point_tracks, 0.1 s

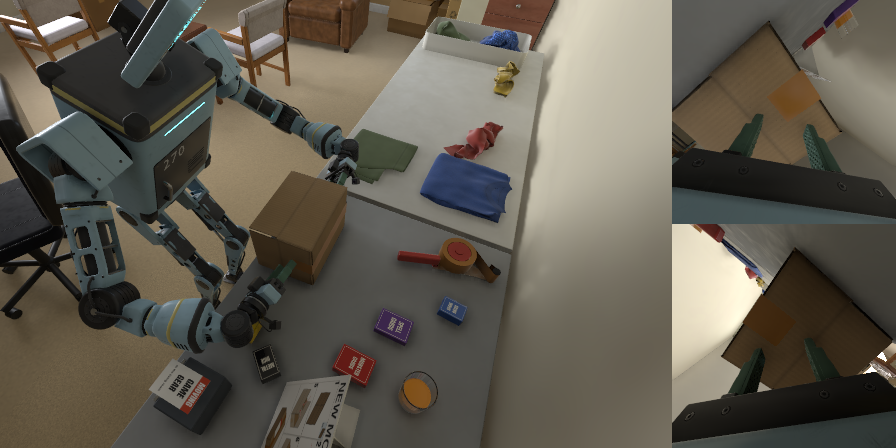R -142 121 920, 46 -63 63, -61 29 74, 56. L -13 -110 1106, -31 77 -56, 62 -28 -73, 57. Base. Camera 905, 3 -63 -78
0: (258.6, 299.5, 0.844)
1: (291.3, 263.5, 0.892)
2: (277.9, 268.9, 0.948)
10: (341.7, 166.4, 1.174)
11: (338.3, 186.2, 1.078)
12: (324.4, 194.3, 1.134)
base: (0.000, 0.000, 0.000)

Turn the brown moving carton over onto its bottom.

0: (259.5, 298.0, 0.849)
1: (290.3, 260.4, 0.893)
2: (280.4, 268.5, 0.952)
10: (340.3, 167.4, 1.173)
11: (336.0, 185.5, 1.073)
12: (324.9, 196.4, 1.133)
